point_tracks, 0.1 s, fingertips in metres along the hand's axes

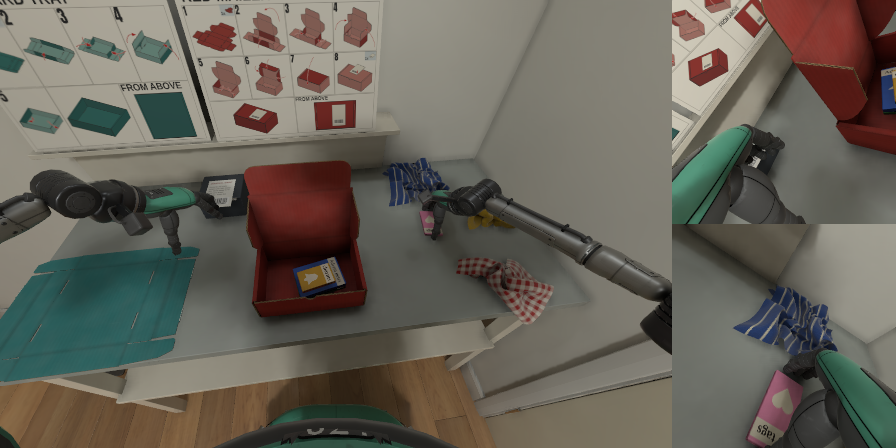R 273 -9 744, -5 65 76, 4 -76 65, 96, tips 15 -8 123, 21 102 125, 4 108 124, -12 110 120, -28 108 100. L -298 14 554, 2 62 78, -50 68 -53, 96, tips 15 9 124, 21 -102 125, 4 -102 125, -12 -103 122, -27 -98 105. Base. Head 0 45. Camera 1364, 0 -66 -75
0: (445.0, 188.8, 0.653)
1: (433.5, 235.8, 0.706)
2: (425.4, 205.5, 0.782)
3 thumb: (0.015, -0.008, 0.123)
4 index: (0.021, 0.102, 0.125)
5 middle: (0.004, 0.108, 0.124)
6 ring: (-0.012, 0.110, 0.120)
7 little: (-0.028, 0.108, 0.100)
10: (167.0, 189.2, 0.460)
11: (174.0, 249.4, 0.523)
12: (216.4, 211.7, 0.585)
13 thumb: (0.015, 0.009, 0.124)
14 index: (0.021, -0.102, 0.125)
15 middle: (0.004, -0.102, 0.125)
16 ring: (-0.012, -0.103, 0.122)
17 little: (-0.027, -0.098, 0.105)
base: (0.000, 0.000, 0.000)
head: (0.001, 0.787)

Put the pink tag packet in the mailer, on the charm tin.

0: (444.7, 190.3, 0.657)
1: (433.3, 236.8, 0.711)
2: (425.3, 206.9, 0.785)
3 thumb: (0.015, -0.004, 0.125)
4 index: (0.021, 0.103, 0.125)
5 middle: (0.004, 0.105, 0.125)
6 ring: (-0.012, 0.106, 0.121)
7 little: (-0.028, 0.104, 0.102)
10: (167.6, 188.9, 0.461)
11: (174.6, 249.0, 0.524)
12: (216.7, 211.6, 0.586)
13 thumb: (0.015, 0.008, 0.124)
14 index: (0.021, -0.102, 0.126)
15 middle: (0.004, -0.103, 0.125)
17 little: (-0.028, -0.102, 0.103)
